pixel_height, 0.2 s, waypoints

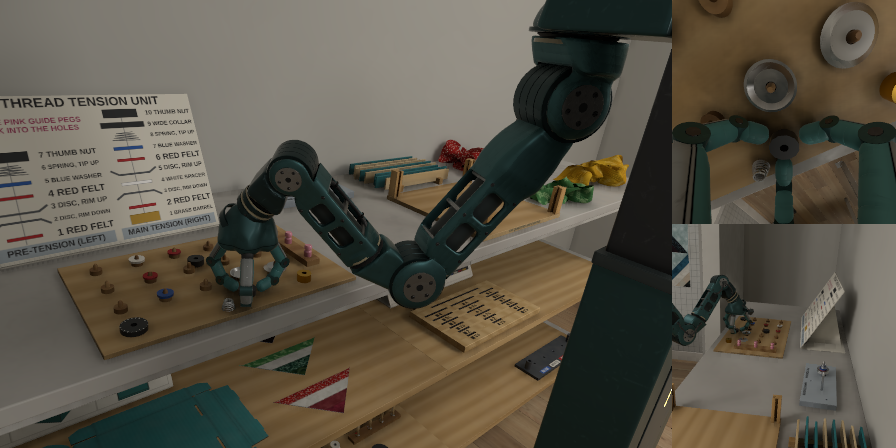R -110 422 699, 0 100 0, 93 0 -38, 36, tips 0 -26 136, 23 13 136, -23 13 136. Base. Camera 431, 3 37 93, 100 -9 0

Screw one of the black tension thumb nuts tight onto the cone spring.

R246294009500500500490t500506500i496498500m504497500 B500500500
